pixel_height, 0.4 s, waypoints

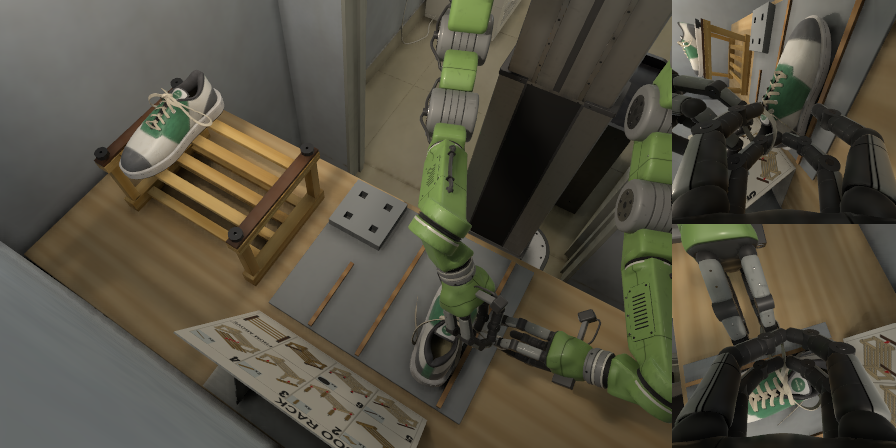R 226 860 252, 38 82 -43, -76 0 -65, 0, tips 18 -3 143, 18 8 144, -18 8 143, -18 -8 143. L 278 898 256, -69 54 47, 56 82 -12, 52, tips 19 38 147, 18 -31 146, -18 -7 144, -18 4 142. Base. Camera 1024, -4 87 49, 100 4 0

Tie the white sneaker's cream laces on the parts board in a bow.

R483328184500500500500t500507496i500487494m500488494r500512494 L505333142503503515501t500500500i500500500m500509495r500493497 B500500500
